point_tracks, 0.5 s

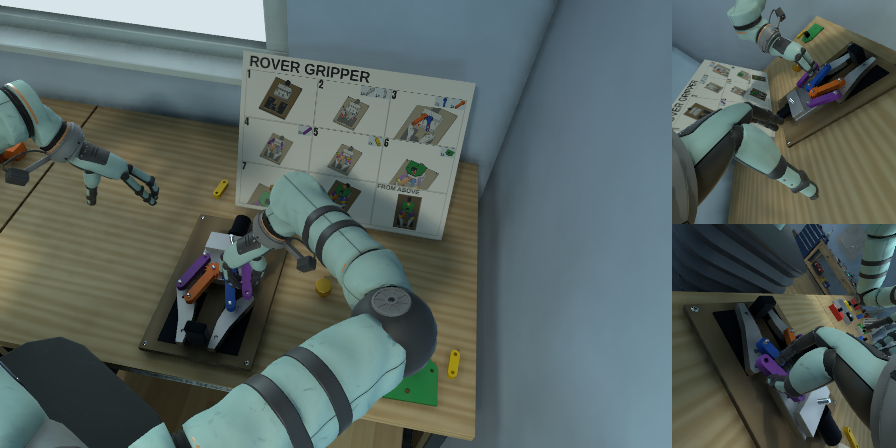R -153 96 852, -4 62 78, -99 10 -13, 11, tips 14 27 104, 18 51 105, 4 51 105. L -360 -41 845, -4 62 78, -100 4 -7, 81, tips 13 10 103, 18 -89 104, 3 -90 105. Base. Camera 785, 4 -63 -78
0: (237.3, 237.5, 0.758)
1: (254.2, 278.7, 0.854)
2: (235.8, 280.8, 0.850)
3: (0.014, 0.027, 0.104)
4: (0.018, 0.051, 0.105)
5: (0.004, 0.051, 0.105)
10: (97.3, 145.5, 0.751)
11: (90.3, 199.5, 0.841)
12: (151.7, 197.5, 0.848)
13: (0.013, 0.010, 0.103)
14: (0.018, -0.089, 0.104)
15: (0.003, -0.090, 0.105)
base: (0.000, 0.000, 0.000)

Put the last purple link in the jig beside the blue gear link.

0: (237.9, 241.8, 0.766)
1: (251.4, 282.6, 0.862)
2: (239.6, 283.9, 0.859)
3: (0.016, 0.042, 0.099)
4: (0.017, 0.041, 0.102)
5: (0.004, 0.045, 0.103)
10: (97.6, 145.4, 0.752)
11: (90.5, 199.4, 0.841)
12: (151.9, 197.4, 0.849)
15: (0.003, -0.089, 0.105)
